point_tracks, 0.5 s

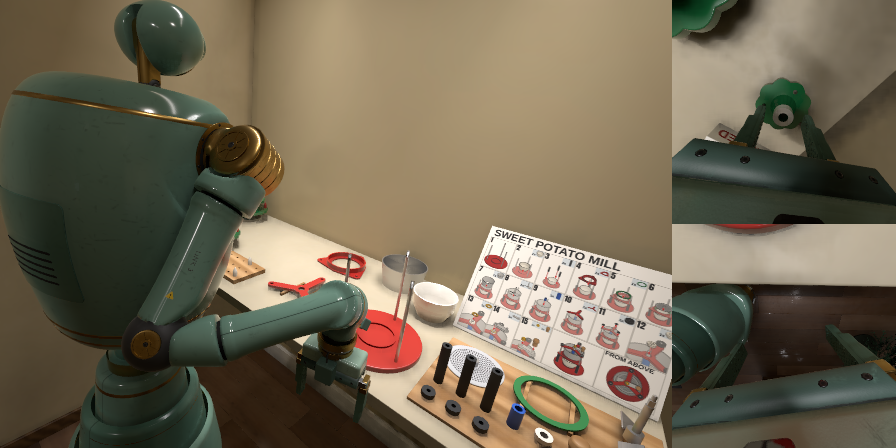R -15 334 611, -11 94 32, 90 23 -37, 110. L -556 -47 1373, -11 94 31, -96 -19 21, 51. Base. Camera 508, 11 -94 -32
0: (334.6, 346.6, 0.573)
1: (298.0, 384.2, 0.635)
2: (359.1, 413.8, 0.587)
10: (204.4, 184.5, 1.336)
11: (197.6, 210.6, 1.380)
12: (212.0, 213.5, 1.365)
base: (0.000, 0.000, 0.000)

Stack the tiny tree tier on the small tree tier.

10: (204.7, 186.7, 1.338)
11: (198.0, 212.6, 1.383)
12: (212.3, 215.5, 1.369)
